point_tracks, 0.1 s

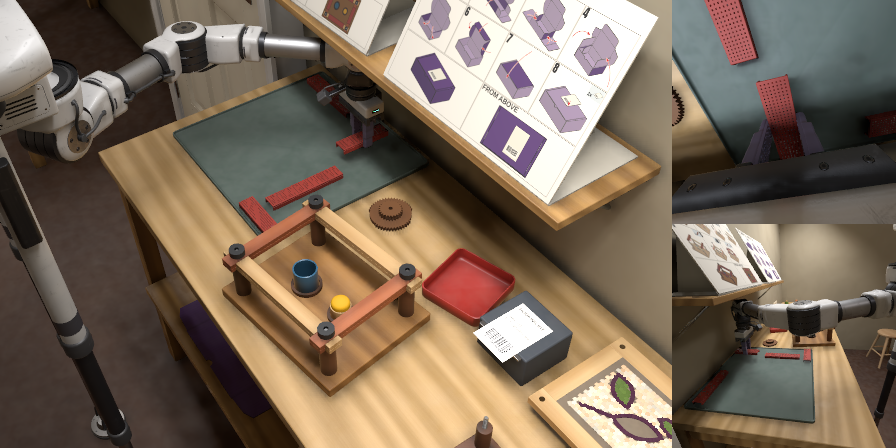R 59 -197 1851, 5 71 71, -54 -58 61, 34. Base. Camera 2018, -4 -71 -70
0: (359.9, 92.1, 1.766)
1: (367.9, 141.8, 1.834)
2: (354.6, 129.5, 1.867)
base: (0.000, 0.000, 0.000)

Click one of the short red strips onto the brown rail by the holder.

0: (359.9, 91.3, 1.765)
1: (366.6, 140.0, 1.836)
2: (355.8, 130.0, 1.863)
